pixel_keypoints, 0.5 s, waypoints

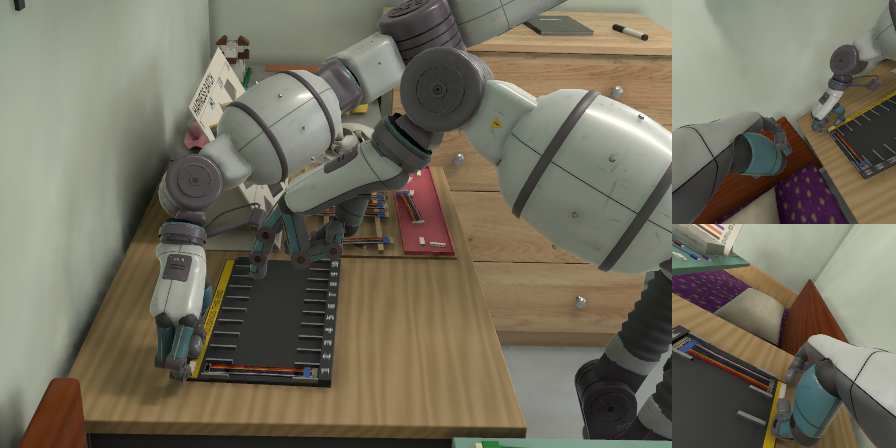R -206 198 1188, -2 93 37, -13 37 -92, 16, tips 24 33 133, 26 84 135, 9 55 93. L -11 59 949, -2 91 42, 100 2 1, 0, tips 44 -96 117, 40 -136 149, 7 -50 81. Base. Camera 697, 3 -91 -42

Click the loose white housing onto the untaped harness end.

R352584494363689498346712492t500493501i499507500m500500500 L508509600514642594498641594t499500500i500500500m500500500 B500500500
